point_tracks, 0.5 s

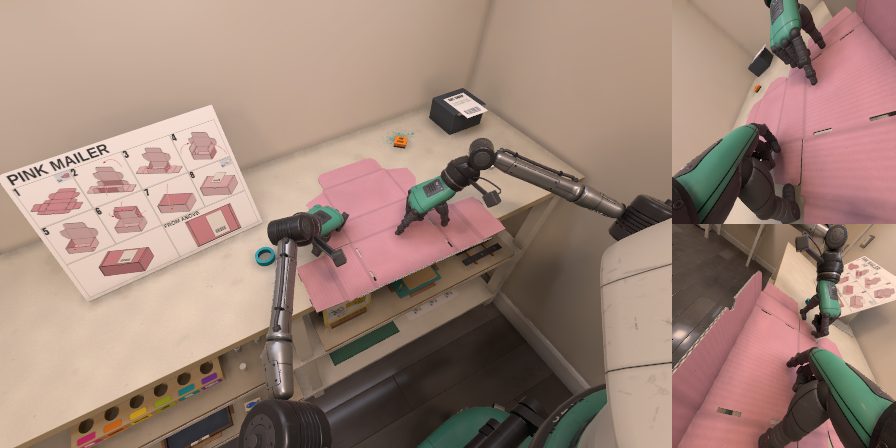R 207 8 840, 5 62 78, -98 18 -8, 71, tips 15 -12 122, 15 104 124, 6 44 75, -10 40 66, -21 39 60. L -13 39 844, -1 48 88, -59 71 -39, 30, tips 15 -15 107, 16 -77 107, 6 -44 74, -10 -40 66, -21 -39 60. Base. Camera 678, -5 -63 -77
0: (428.3, 191.9, 0.746)
1: (438.0, 222.8, 0.843)
2: (402.1, 229.5, 0.836)
3: (0.015, -0.012, 0.122)
4: (0.015, 0.104, 0.124)
5: (0.006, 0.044, 0.075)
6: (-0.010, 0.040, 0.066)
7: (-0.021, 0.039, 0.060)
10: (329.2, 214.3, 0.739)
11: (323.4, 246.4, 0.834)
12: (335.7, 231.5, 0.854)
13: (0.015, -0.015, 0.107)
14: (0.016, -0.077, 0.107)
15: (0.006, -0.044, 0.074)
16: (-0.010, -0.040, 0.066)
17: (-0.021, -0.039, 0.060)
base: (0.000, 0.000, 0.000)

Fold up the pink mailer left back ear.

0: (427.4, 196.8, 0.759)
1: (435.3, 227.0, 0.855)
2: (405.6, 233.3, 0.849)
3: (0.011, -0.007, 0.123)
4: (0.018, 0.091, 0.127)
10: (337.2, 198.0, 0.715)
11: (330.9, 232.5, 0.811)
12: (342.7, 218.2, 0.829)
13: (0.019, -0.018, 0.106)
16: (-0.010, -0.040, 0.065)
